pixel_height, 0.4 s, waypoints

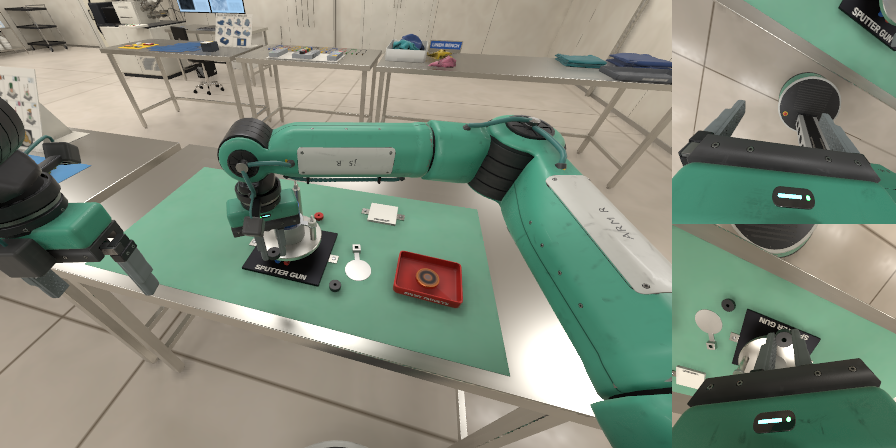R -121 383 340, 0 100 -2, -95 0 -32, 23. L -306 293 199, 0 100 0, 100 0 3, 110. Camera 500, 0 68 74, 100 0 0

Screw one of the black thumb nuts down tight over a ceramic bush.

R260202178500457501477 L101284207500500500500
